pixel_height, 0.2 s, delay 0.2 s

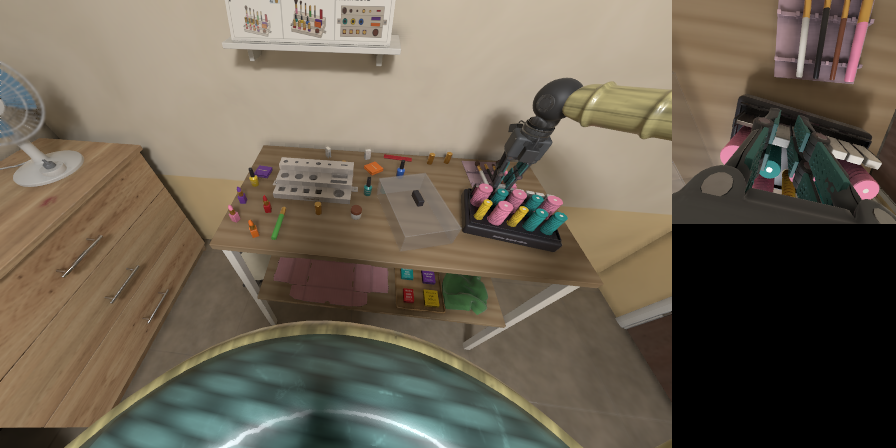R 499 476 567, 0 100 0, 96 0 -28, 21. Camera 582, 0 77 64, 100 0 0

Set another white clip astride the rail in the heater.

R502178107500501500515
